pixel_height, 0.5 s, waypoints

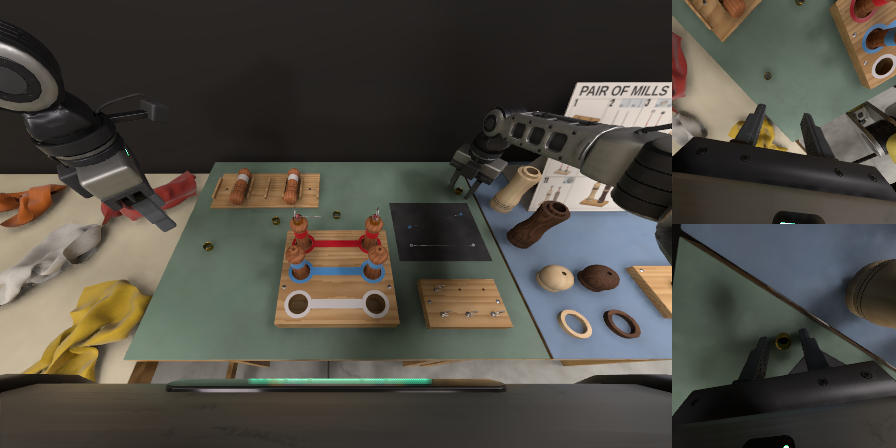R 359 475 454, 0 100 0, 70 0 -71, 42. L -290 291 228, 0 100 0, 64 0 -77, 50. Base. Head 0 55. Camera 487, 0 82 57, 100 0 0

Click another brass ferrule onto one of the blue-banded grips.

R460187021499499500458 L159211197 B500500500
